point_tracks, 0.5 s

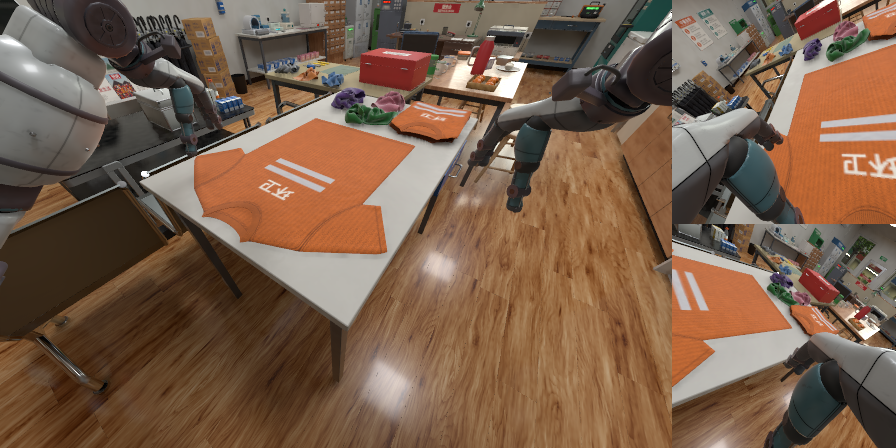R 304 -88 428, 0 70 72, 0 -72 70, 119, tips 21 -14 152, 30 130 154, 6 130 155. L -322 -218 545, 0 70 72, 0 72 -70, 119, tips 22 14 152, 30 -130 154, 6 -130 154. Base. Head 0 46. Camera 1218, 0 -70 -72
0: (533.7, 110.5, 0.342)
1: (514.2, 200.3, 0.380)
2: (477.7, 158.1, 0.477)
3: (0.021, -0.014, 0.152)
4: (0.030, 0.130, 0.154)
5: (0.006, 0.130, 0.155)
10: (177.9, 75.8, 0.459)
11: (190.0, 147.2, 0.497)
12: (213.6, 121.8, 0.593)
13: (0.022, 0.014, 0.152)
14: (0.030, -0.130, 0.154)
15: (0.006, -0.130, 0.154)
base: (0.000, 0.000, 0.000)
head: (-0.001, 0.800)

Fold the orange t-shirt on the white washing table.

0: (533.8, 110.8, 0.343)
1: (514.1, 200.5, 0.381)
2: (477.8, 158.2, 0.477)
10: (178.6, 75.9, 0.460)
11: (190.4, 147.2, 0.497)
12: (214.0, 122.0, 0.594)
base: (0.006, -0.089, 0.159)
